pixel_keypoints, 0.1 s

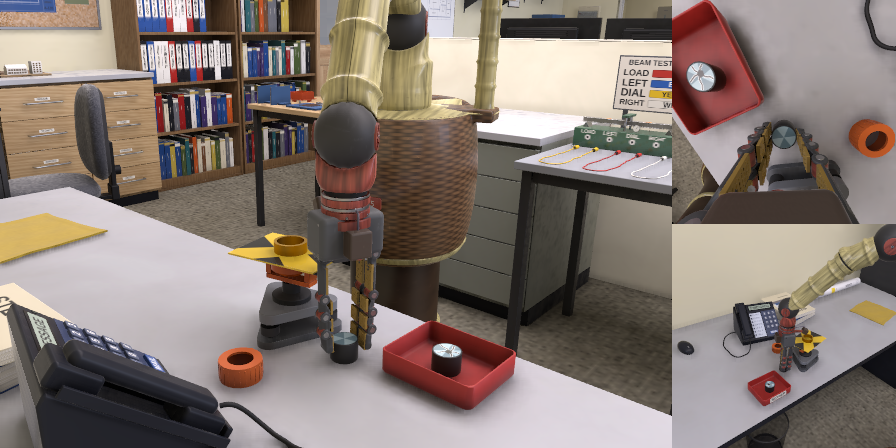R 11 152 846, 0 95 32, -90 13 -41, 38. Camera 441, 0 -95 -30

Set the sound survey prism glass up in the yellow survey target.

R508525494523641492491652496
